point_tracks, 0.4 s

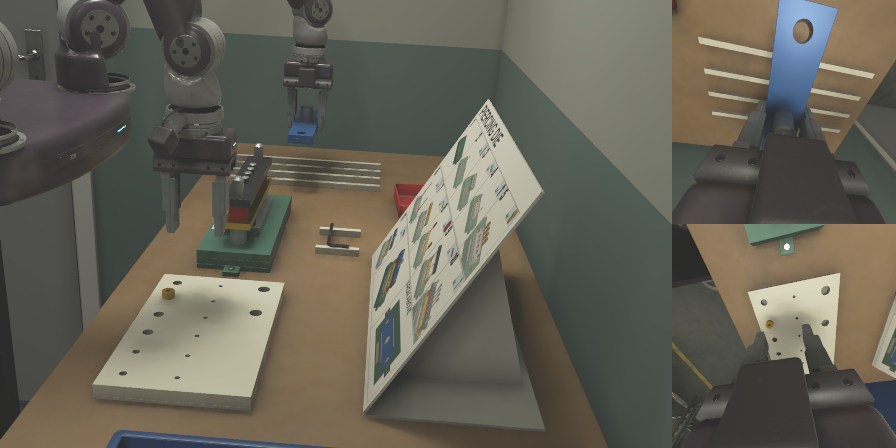R -180 -2 977, -5 93 36, 100 7 -4, 51. L -60 -206 1531, -6 93 35, -100 -8 4, 48. Base. Camera 482, 5 -93 -36
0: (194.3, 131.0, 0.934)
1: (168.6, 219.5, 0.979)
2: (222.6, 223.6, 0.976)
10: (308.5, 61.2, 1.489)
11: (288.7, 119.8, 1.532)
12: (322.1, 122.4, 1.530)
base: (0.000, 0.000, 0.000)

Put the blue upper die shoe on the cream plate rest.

0: (194.2, 131.1, 0.933)
1: (168.4, 219.6, 0.979)
2: (222.4, 223.7, 0.976)
10: (308.2, 99.7, 1.530)
11: (291.9, 156.0, 1.573)
12: (319.5, 158.0, 1.571)
